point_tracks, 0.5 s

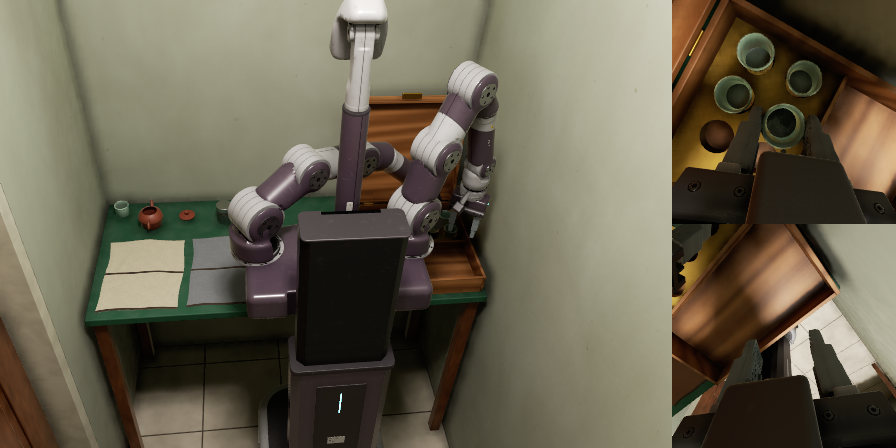R 351 13 1743, -7 75 65, 92 30 -25, 51. L 305 -13 1952, 37 54 75, 43 62 -66, 44. Base. Camera 1350, 6 -75 -66
0: (470.4, 193.8, 1.664)
1: (448.9, 223.7, 1.752)
2: (473.7, 231.5, 1.734)
10: (422.8, 196.7, 1.862)
11: (438.4, 225.3, 1.931)
12: (427.5, 212.7, 1.973)
base: (0.000, 0.000, 0.000)

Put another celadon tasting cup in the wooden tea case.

0: (470.4, 193.8, 1.664)
1: (449.0, 223.8, 1.751)
2: (473.8, 231.5, 1.733)
10: (422.7, 198.0, 1.867)
11: (438.2, 226.1, 1.937)
12: (427.8, 214.0, 1.977)
